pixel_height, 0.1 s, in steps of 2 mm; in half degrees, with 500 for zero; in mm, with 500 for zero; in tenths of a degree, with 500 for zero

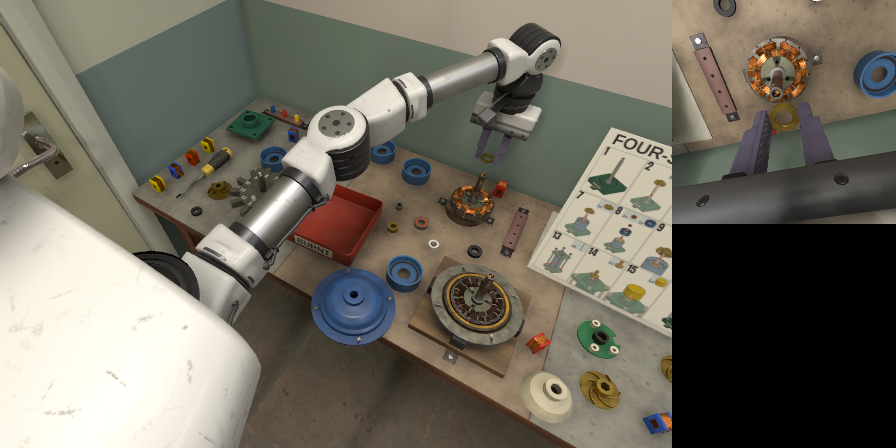R 319 527 618, -1 100 0, -84 -1 54, 26. Base. Camera 1499, 0 77 63, 100 1 0

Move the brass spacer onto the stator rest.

R486164475500500500495 B500500500
